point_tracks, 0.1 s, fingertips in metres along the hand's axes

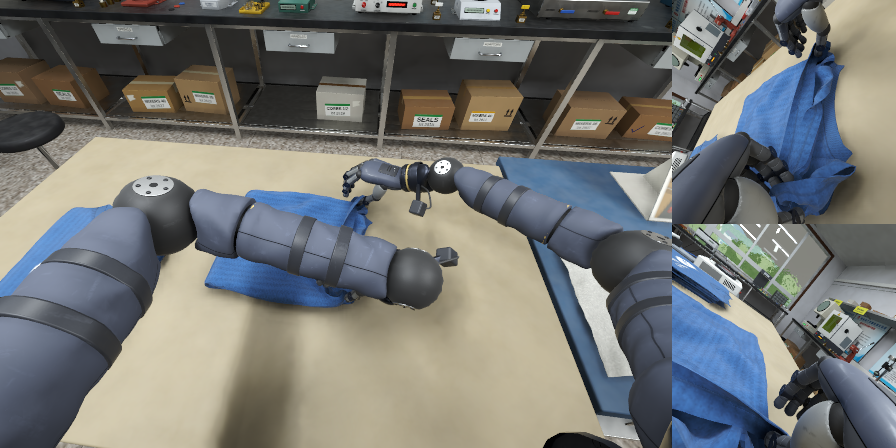R 44 -68 725, -46 42 78, -79 -60 -14, 24, tips 15 26 124, 21 65 125, 4 65 125, -12 65 122, -28 66 109. L 14 119 558, -22 67 71, 46 71 -53, 24, tips 16 -26 125, 21 -66 126, 4 -64 125, -13 -65 121, -27 -67 109. Base. Head -7 49. Camera 546, 0 -66 -75
0: (381.5, 167.6, 0.630)
1: (360.0, 200.7, 0.728)
2: (346.1, 189.8, 0.721)
3 thumb: (0.015, 0.026, 0.124)
4 index: (0.021, 0.065, 0.125)
5 middle: (0.004, 0.065, 0.125)
6 ring: (-0.012, 0.065, 0.122)
7 little: (-0.028, 0.066, 0.109)
10: (359.9, 246.9, 0.473)
11: (348.1, 295.6, 0.547)
12: (336.9, 276.2, 0.570)
13 thumb: (0.016, -0.026, 0.125)
14 index: (0.021, -0.066, 0.126)
15 middle: (0.004, -0.064, 0.125)
16 ring: (-0.013, -0.065, 0.121)
17 little: (-0.027, -0.067, 0.109)
base: (0.000, 0.000, 0.000)
head: (-0.121, 0.850)

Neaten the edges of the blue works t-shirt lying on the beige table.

0: (382.2, 167.8, 0.630)
1: (360.1, 200.5, 0.727)
2: (347.1, 190.3, 0.721)
3 thumb: (0.015, 0.028, 0.125)
4 index: (0.021, 0.066, 0.125)
5 middle: (0.004, 0.066, 0.125)
6 ring: (-0.012, 0.066, 0.122)
7 little: (-0.028, 0.069, 0.109)
10: (360.7, 247.0, 0.472)
11: (348.4, 295.0, 0.546)
12: (337.9, 277.0, 0.568)
13 thumb: (0.015, -0.028, 0.124)
14 index: (0.021, -0.065, 0.125)
15 middle: (0.004, -0.066, 0.125)
16 ring: (-0.012, -0.067, 0.121)
17 little: (-0.027, -0.068, 0.109)
head: (-0.119, 0.850)
